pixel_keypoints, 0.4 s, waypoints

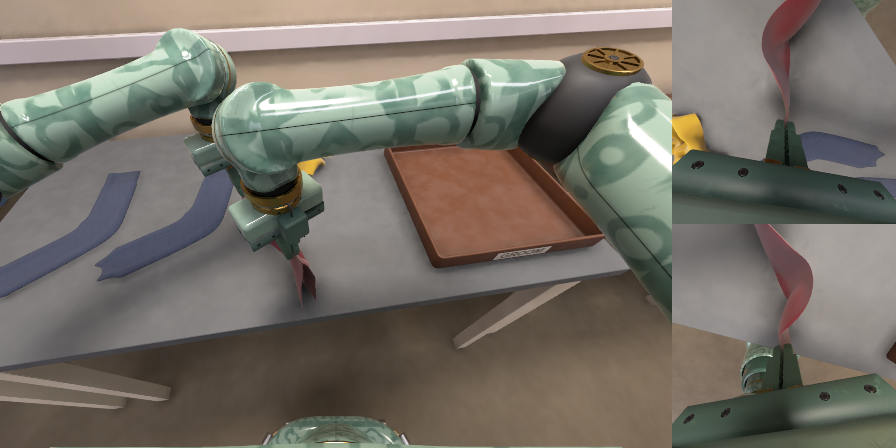R -74 40 413, 0 62 79, 78 -49 38, 2. L -178 -69 497, 0 62 79, -78 49 -38, 2. Base. Head 0 52. Camera 485, 0 -62 -79

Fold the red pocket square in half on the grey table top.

R387500377407578414422573401 L396349511409435515424431505 E501501
